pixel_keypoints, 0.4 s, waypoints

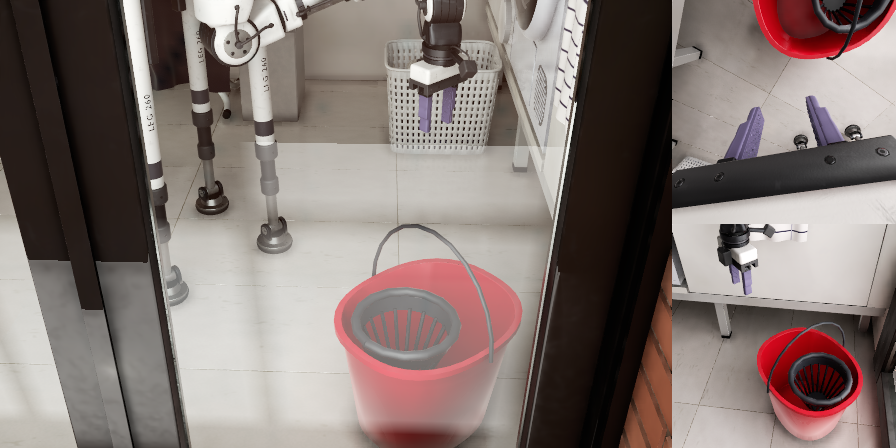R 190 -196 1510, 0 84 54, -75 36 -55, 50. Camera 1223, -1 -84 -54

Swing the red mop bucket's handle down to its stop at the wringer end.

R602318465611400465586417467
